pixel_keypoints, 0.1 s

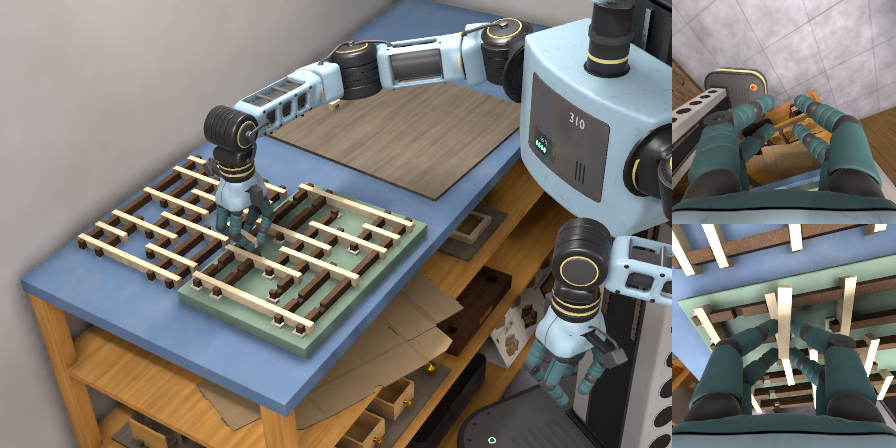R -155 22 1709, 7 80 60, 70 -46 54, 6, tips 18 -11 131, 19 12 131, -19 11 131, -19 -12 131. L 305 212 1302, 5 80 60, -88 32 -35, 20, tips 19 18 131, 19 -18 131, -19 -18 131, -19 18 131. Base. Camera 1911, -6 -80 -60

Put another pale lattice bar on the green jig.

R392458485396548486404538485t500512495i500481491m500481491r500518491 L735635500t500499500i500500500m500501500r500500500 B500500500
